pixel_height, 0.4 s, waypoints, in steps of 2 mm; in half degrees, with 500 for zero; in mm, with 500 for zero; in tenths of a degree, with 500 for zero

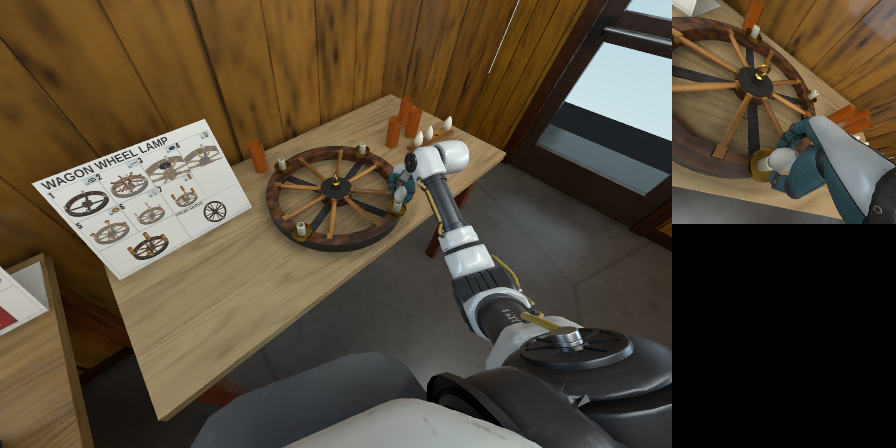R 194 591 581, 3 100 -2, -48 4 88, 37, tips 15 21 124, 23 73 126, 7 73 125, -10 41 64, -22 39 59. Base. Camera 1503, 0 78 62, 100 0 0

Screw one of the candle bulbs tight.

R399193456498420503499t500500500i500500500m500500500r500500501l500500500 B500500500
